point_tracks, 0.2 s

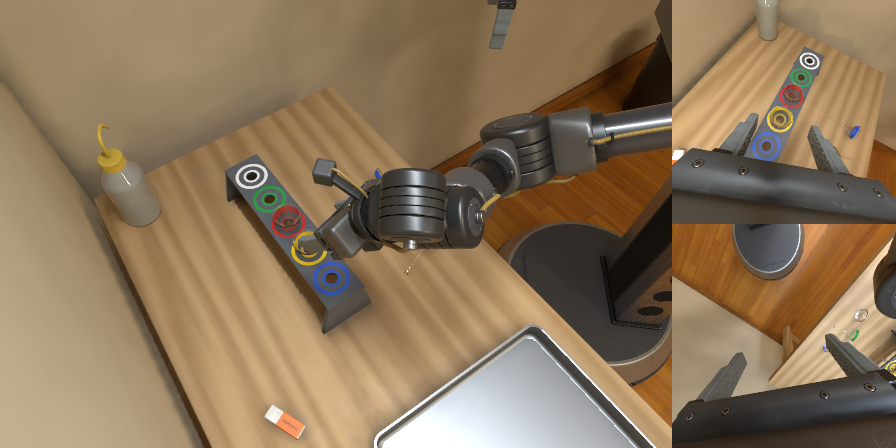R 262 -338 830, 4 56 83, -14 82 -55, 110. L -15 1 737, -48 10 87, 64 -64 42, 70. Camera 802, -4 -56 -83
0: (513.0, -57.3, 0.731)
1: (493.8, -5.6, 0.866)
2: (496.4, 42.0, 0.795)
10: (368.4, 214.8, 0.633)
11: (344.1, 204.6, 0.756)
12: (303.8, 244.1, 0.719)

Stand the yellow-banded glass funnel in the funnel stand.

done
